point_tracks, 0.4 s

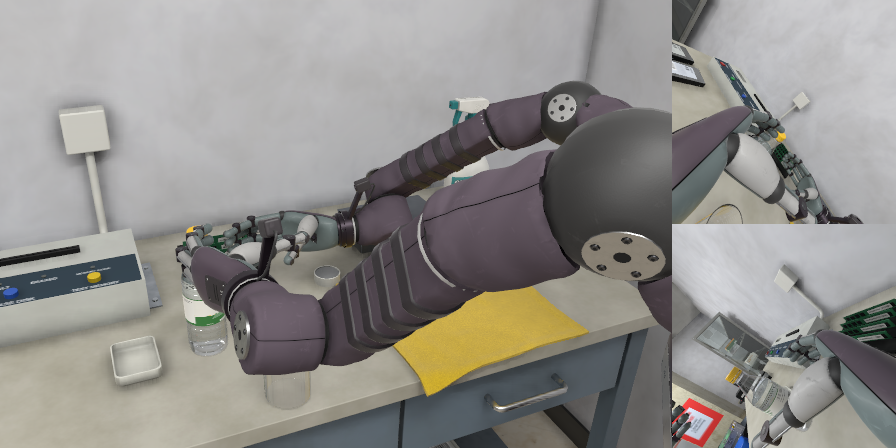R -125 38 1081, -62 38 -68, -78 -27 56, 114, tips 15 -24 137, 21 109 141, 4 109 141, -13 110 136, -28 111 118. L -109 16 865, 24 -32 91, 97 4 -24, 114, tips 15 24 137, 21 -109 141, 4 -109 140, -13 -110 136, -28 -111 118. Camera 682, 0 -89 -46
0: (306.5, 219.0, 1.163)
1: (289.0, 258.6, 1.043)
2: (230.4, 234.8, 1.119)
3: (0.015, -0.024, 0.137)
4: (0.021, 0.109, 0.141)
5: (0.004, 0.109, 0.141)
6: (-0.013, 0.110, 0.136)
7: (-0.028, 0.111, 0.118)
10: (214.0, 271.1, 0.755)
11: (300.6, 237.8, 0.848)
12: (204.7, 233.2, 0.881)
13: (0.015, 0.024, 0.137)
14: (0.021, -0.109, 0.141)
15: (0.004, -0.109, 0.140)
16: (-0.013, -0.110, 0.136)
17: (-0.028, -0.111, 0.118)

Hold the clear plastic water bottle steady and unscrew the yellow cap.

0: (290.9, 232.3, 1.174)
1: (271.8, 272.7, 1.054)
2: (214.7, 246.9, 1.128)
10: (201.7, 278.2, 0.791)
11: (295.1, 246.1, 0.869)
12: (207.4, 228.0, 0.914)
15: (0.004, -0.109, 0.141)
